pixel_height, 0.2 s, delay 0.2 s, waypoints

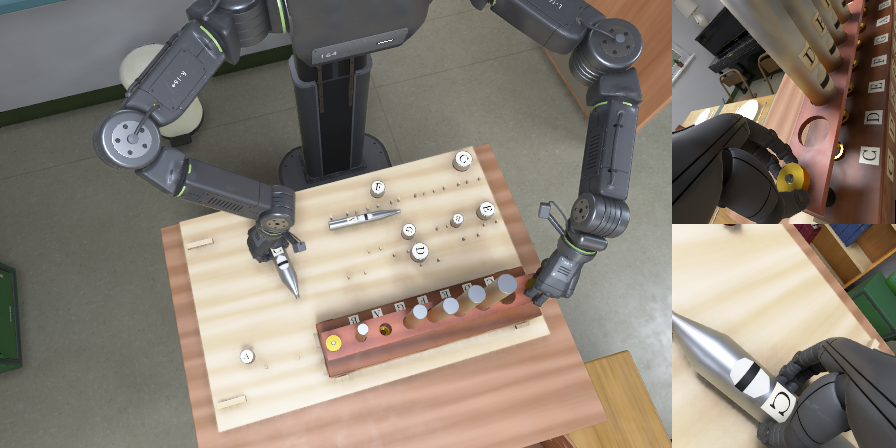R -144 1100 323, 29 95 14, -86 32 -40, 31, tips 13 17 104, 20 61 105, 6 61 105, -9 36 47, -18 35 43. L 385 976 213, 0 100 0, 45 0 89, 20, tips 16 -22 104, 21 -56 106, 4 -54 104, -8 -36 47, -18 -35 42. Base. Camera 1133, -1 94 33, 100 1 0

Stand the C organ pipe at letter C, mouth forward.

R275249033501501499485t501517495i499491498m499491497r500499500l500500500 L534284157500508500485t494472488i496519493m501511495r500500500l501501501 B500500500
